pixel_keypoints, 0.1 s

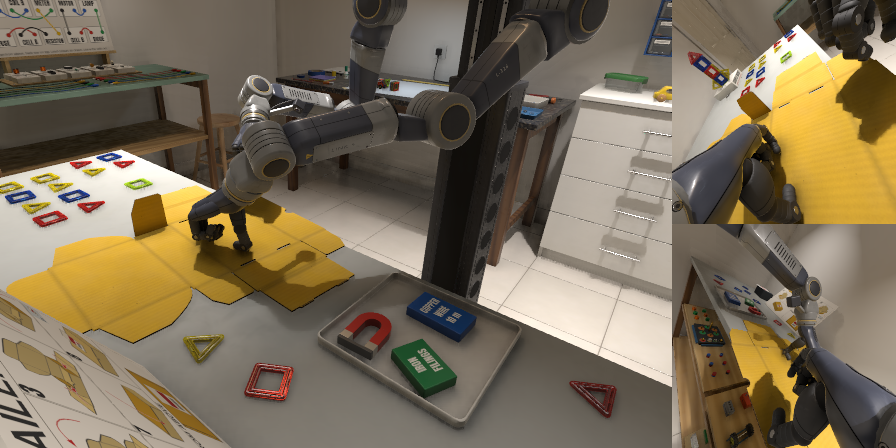R -154 -86 914, 9 99 13, 2 12 -99, 30, tips 16 16 107, 16 78 108, 6 44 74, -10 40 66, -22 39 60. L -207 42 784, -5 88 46, 91 23 -34, 30, tips 16 -16 107, 16 -78 107, 6 -44 74, -10 -41 66, -22 -39 60. Base. Camera 1209, 3 -88 -47

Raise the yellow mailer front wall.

R428377524435458523433459524t501499500m500500500r500500500l501500500 L384455509401548509377537511t497500501i499500500m500500500r500501500l500500500 B500500500
